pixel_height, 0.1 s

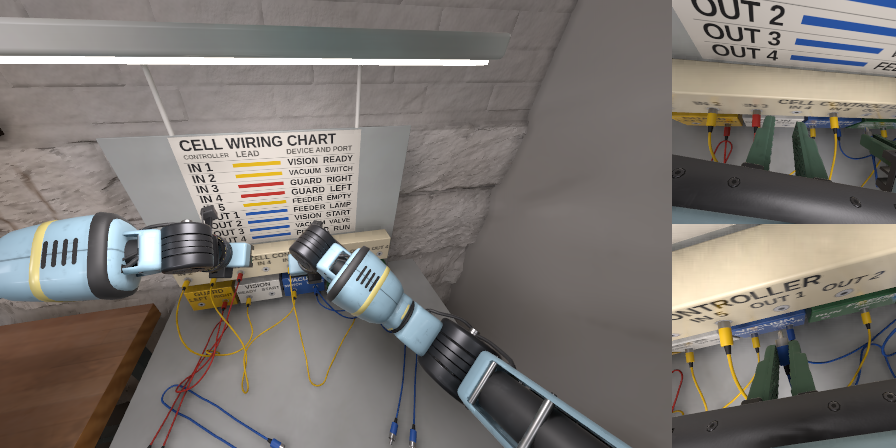R -65 469 440, -9 87 49, 98 0 18, 13. L -233 387 408, 0 75 67, 100 -1 1, 21. Base. Head 0 34. Camera 641, 0 56 83, 100 0 0

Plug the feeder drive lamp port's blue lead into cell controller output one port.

R312272172500500500487 L241259254 B500500500
